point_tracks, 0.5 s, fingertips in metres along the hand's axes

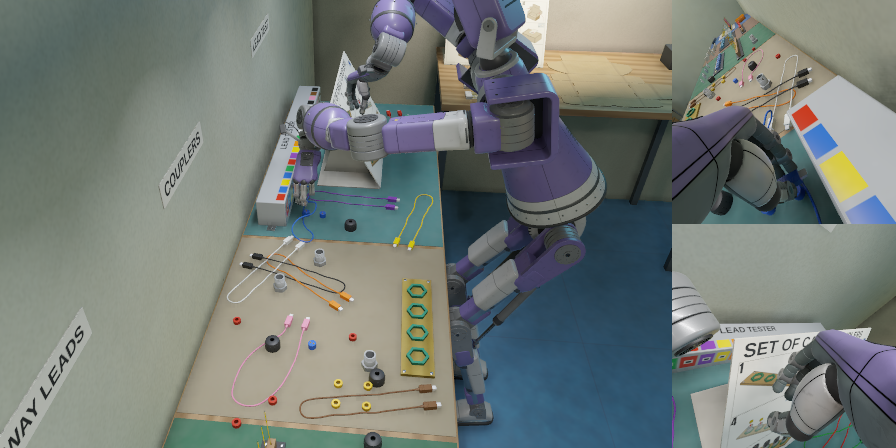R 63 -328 1619, 0 80 60, -56 -50 66, 20, tips 15 29 124, 24 65 126, 6 65 125, -10 40 66. L -92 -71 1601, 0 79 61, 10 -61 79, 8, tips 13 -36 124, 24 -58 125, 6 -59 125, -11 -43 56. Base. Camera 966, -1 -80 -60
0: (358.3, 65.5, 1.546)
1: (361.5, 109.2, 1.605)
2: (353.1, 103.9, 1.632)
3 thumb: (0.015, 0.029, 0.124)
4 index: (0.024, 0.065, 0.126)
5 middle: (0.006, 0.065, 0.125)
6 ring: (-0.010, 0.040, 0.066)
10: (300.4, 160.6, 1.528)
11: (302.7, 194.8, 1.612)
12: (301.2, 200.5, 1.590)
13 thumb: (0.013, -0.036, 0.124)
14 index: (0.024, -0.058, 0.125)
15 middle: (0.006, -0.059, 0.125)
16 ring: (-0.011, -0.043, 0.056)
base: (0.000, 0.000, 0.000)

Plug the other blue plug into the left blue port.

0: (358.2, 65.5, 1.546)
1: (361.4, 109.1, 1.605)
2: (353.1, 103.9, 1.632)
4 index: (0.024, 0.064, 0.126)
5 middle: (0.007, 0.065, 0.126)
10: (299.4, 160.2, 1.528)
11: (301.5, 195.2, 1.609)
12: (300.5, 199.3, 1.593)
13 thumb: (0.019, -0.055, 0.116)
14 index: (0.021, -0.046, 0.120)
15 middle: (0.005, -0.050, 0.122)
